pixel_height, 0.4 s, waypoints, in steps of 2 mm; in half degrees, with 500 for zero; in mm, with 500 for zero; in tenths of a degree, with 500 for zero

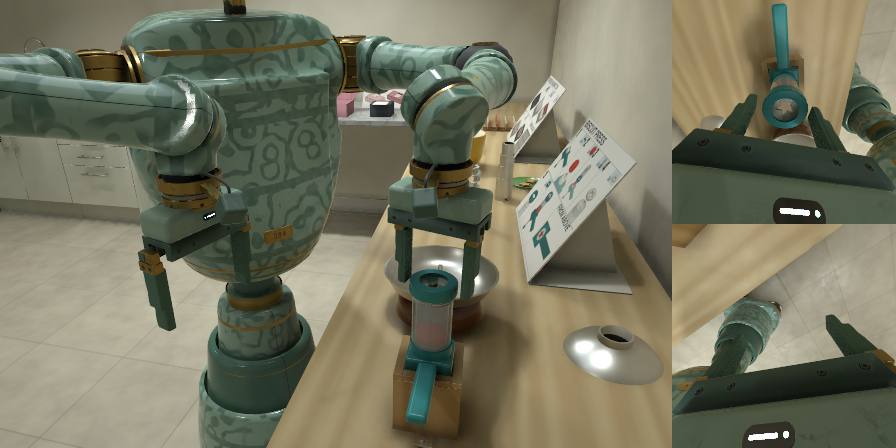R -166 300 503, -1 100 0, -56 -1 -83, 110. L 112 303 527, 0 100 0, -82 0 57, 72. Base. Camera 1318, -1 39 92, 100 4 0

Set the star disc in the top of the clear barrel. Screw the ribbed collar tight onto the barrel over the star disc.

R206293509 L434278507500401500500 B500500500
